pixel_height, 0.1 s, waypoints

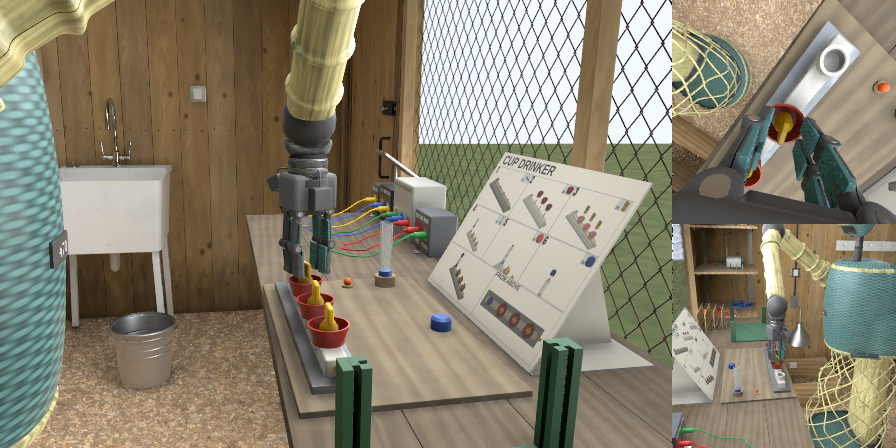R -44 271 944, -1 100 0, 84 0 54, 36. Base. Camera 374, 0 21 98, 100 -1 0

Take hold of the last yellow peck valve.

R306261103500426500501 B500500500
